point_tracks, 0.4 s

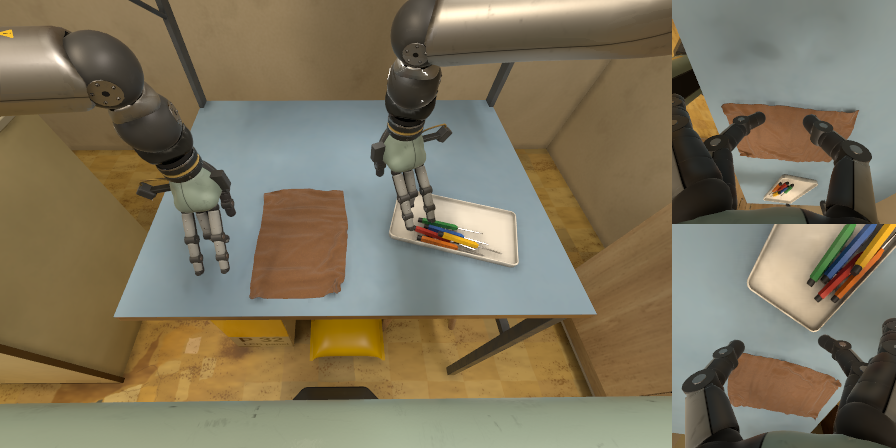R 119 -75 632, 3 57 82, 39 75 -53, 87, tips 0 -57 145, 23 102 129, 0 48 146, -23 102 129. L -211 -1 586, 14 56 81, -1 -82 57, 43, tips 0 32 145, 23 -103 129, 0 -29 147, -23 -103 129. Base. Camera 573, 0 -57 -82
0: (400.9, 141.6, 0.534)
1: (379.9, 170.2, 0.661)
2: (405.3, 205.7, 0.604)
3: (0.000, -0.057, 0.145)
4: (0.023, 0.102, 0.129)
5: (0.000, 0.048, 0.146)
6: (-0.023, 0.102, 0.129)
10: (193.0, 180.0, 0.488)
11: (228.6, 209.2, 0.604)
12: (222.1, 236.2, 0.568)
13: (0.000, 0.032, 0.145)
14: (0.023, -0.103, 0.129)
15: (0.000, -0.029, 0.147)
16: (-0.023, -0.103, 0.129)
base: (0.000, 0.000, 0.000)

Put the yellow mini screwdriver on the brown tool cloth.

0: (411.4, 143.6, 0.532)
1: (393.3, 176.4, 0.651)
2: (408.6, 203.4, 0.608)
3: (0.000, -0.044, 0.143)
5: (0.000, 0.029, 0.131)
6: (-0.023, 0.103, 0.129)
10: (193.2, 179.9, 0.488)
11: (228.9, 209.2, 0.604)
12: (222.2, 236.3, 0.567)
13: (0.000, 0.031, 0.145)
14: (0.023, -0.102, 0.130)
15: (0.000, -0.030, 0.147)
